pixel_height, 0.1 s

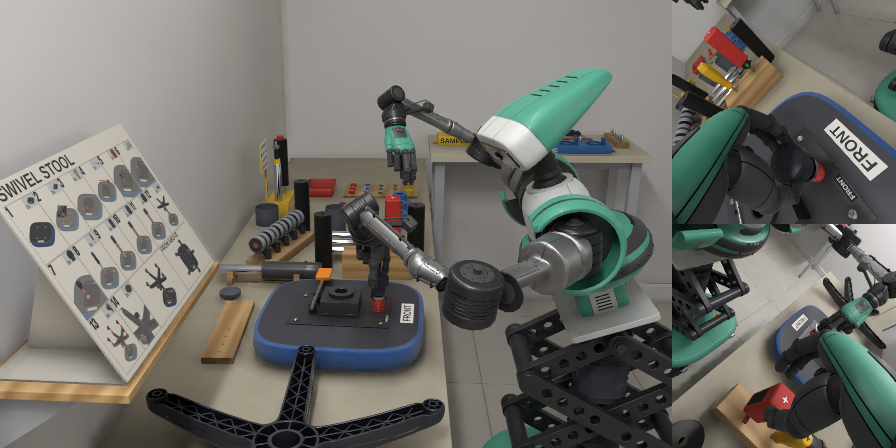R 178 499 1853, 1 100 2, 16 2 -99, 41, tips 15 19 125, 24 74 125, 6 75 126, -10 40 66, -22 39 60. L 81 632 1479, -2 100 2, -29 2 -96, 40, tips 14 -21 124, 24 -77 126, 5 -75 125, -10 -40 62, -21 -39 56. Base. Camera 777, -1 32 95, 100 2 0

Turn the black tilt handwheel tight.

R405176278500500500499t500500500i500500500r500501500l500500500 L377278143500550500485t502489498i499510498m500508498r500500497l500500498 B500500500
